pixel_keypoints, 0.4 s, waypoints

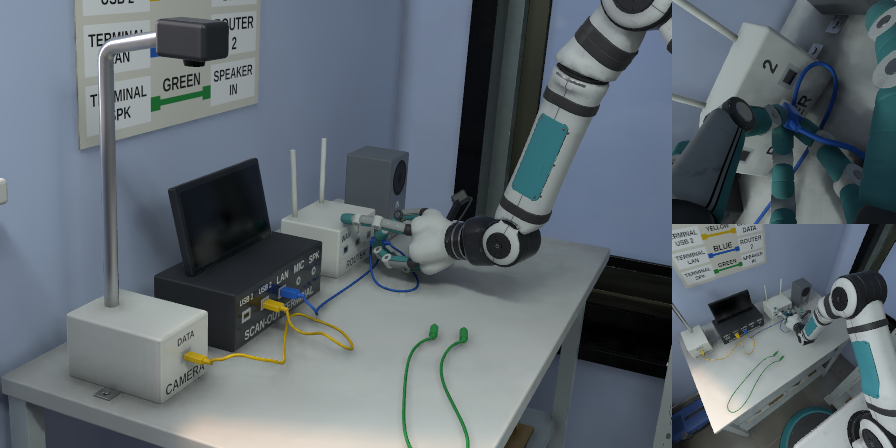R 77 31 1494, -74 3 67, -6 99 -11, 5, tips 0 -9 145, 89 -29 145, 9 12 147, -5 5 144, -89 -29 145. Camera 1376, 5 -95 -30

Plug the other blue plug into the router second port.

R609525500550514500549532500t500508495i500500500m493490494r503497498l500500500
